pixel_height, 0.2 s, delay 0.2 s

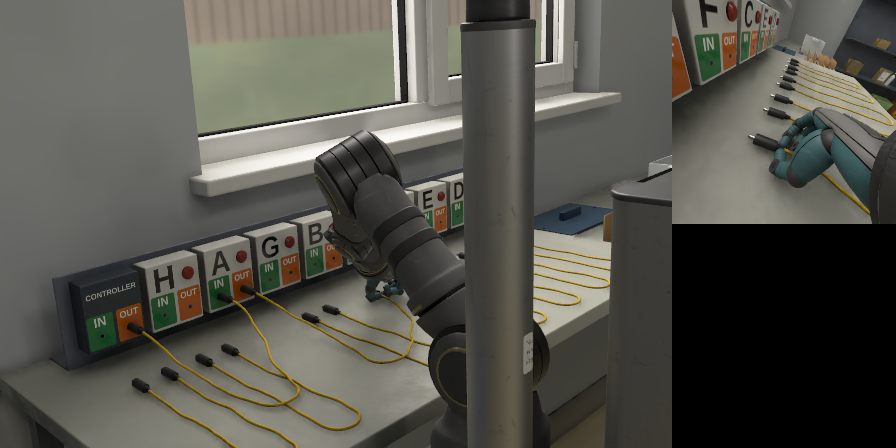R 54 488 1300, -23 89 39, 86 0 51, 0, tips 15 30 90, 17 45 91, 5 37 61. Base. Camera 487, -2 25 97, 100 6 0

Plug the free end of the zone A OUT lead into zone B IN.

R372267059498496499501t501505498i500495498m500500496 B500500500
